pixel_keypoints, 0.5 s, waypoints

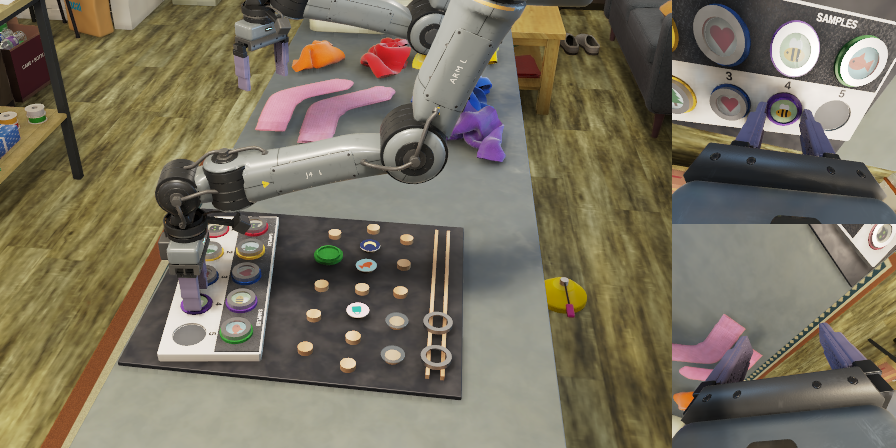R -152 -308 1580, 1 83 56, -69 41 -60, 94. L -238 116 1284, 1 83 55, -3 55 -83, 47. Base. Camera 859, -1 -83 -56

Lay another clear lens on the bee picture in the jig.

R423195500 L455507475449613478466578475 B500500500
